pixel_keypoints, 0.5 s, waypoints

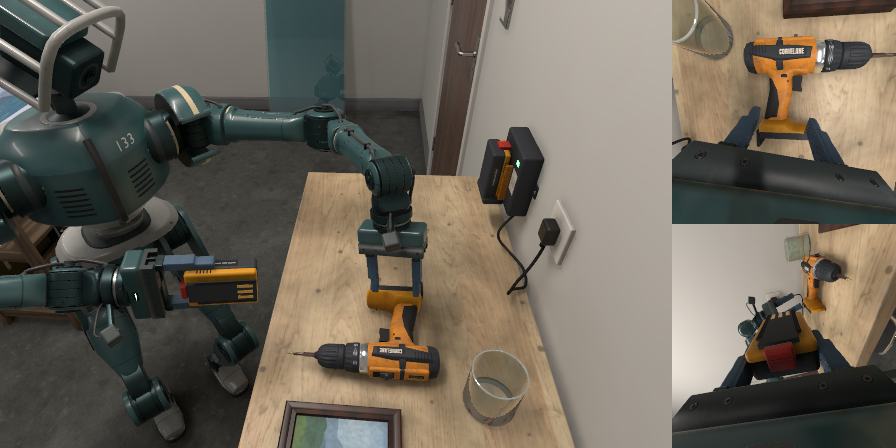R -204 92 689, 99 -3 17, -8 79 61, 72. L 107 112 767, 11 91 41, -93 -5 36, 64. Camera 695, -3 -76 -65

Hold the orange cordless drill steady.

R291582502365556497371606496 L555504497540591500585595499
